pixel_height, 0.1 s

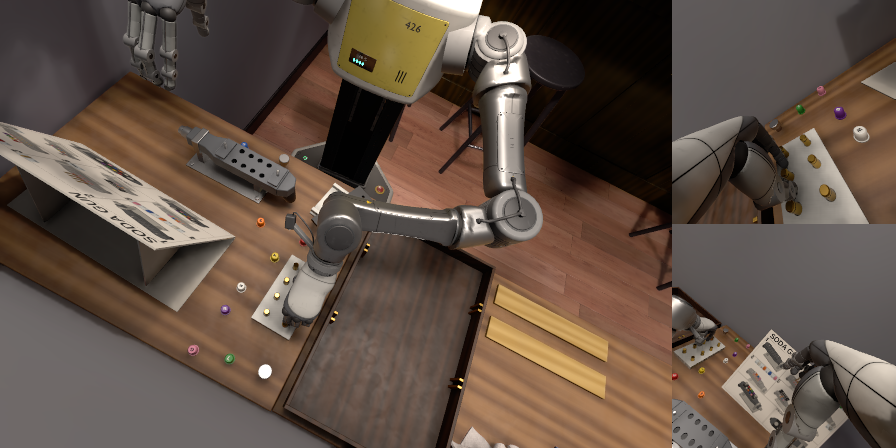R -152 392 449, 0 100 0, -35 0 -94, 104, tips 9 -10 133, 25 112 135, 7 113 135, -11 113 131. L 54 728 148, 0 100 0, 35 0 94, 11, tips 15 -31 134, 16 -70 136, 7 -47 80, -11 -43 72. Base. Camera 766, 17 89 42, 98 -19 0

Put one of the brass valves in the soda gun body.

R185052374 L295305041501500500501t500501499i499499500m499500500r500500500 B500500500
